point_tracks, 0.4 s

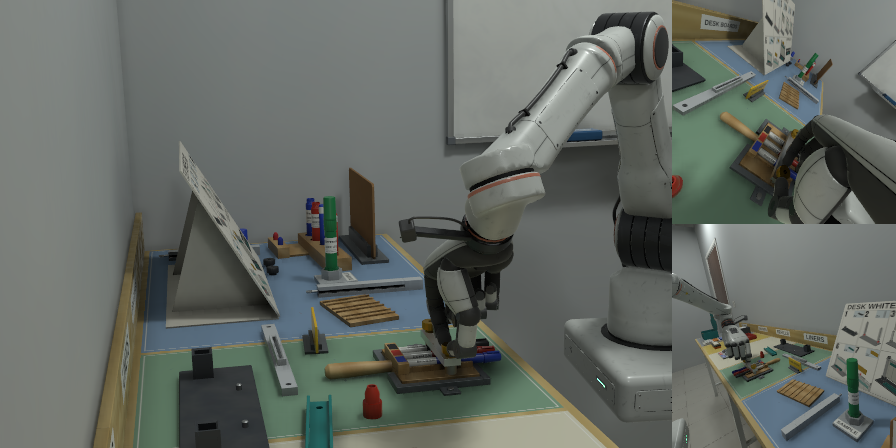R 159 177 1246, 3 98 20, -18 -19 96, 11, tips 24 42 154, 25 87 156, 9 63 98, -14 59 88, -30 57 80. Base. Camera 483, -3 -98 -21
0: (450.2, 266.9, 1.221)
1: (454.4, 355.4, 1.231)
2: (447.5, 347.9, 1.261)
3: (0.024, 0.042, 0.154)
4: (0.025, 0.087, 0.156)
5: (0.009, 0.063, 0.098)
6: (-0.014, 0.059, 0.088)
7: (-0.030, 0.057, 0.080)
base: (0.000, 0.000, 0.000)

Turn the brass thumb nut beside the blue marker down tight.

0: (450.3, 267.0, 1.221)
1: (454.3, 355.3, 1.231)
2: (447.7, 348.2, 1.260)
3: (0.010, 0.044, 0.153)
4: (0.040, 0.085, 0.156)
7: (-0.031, 0.057, 0.080)
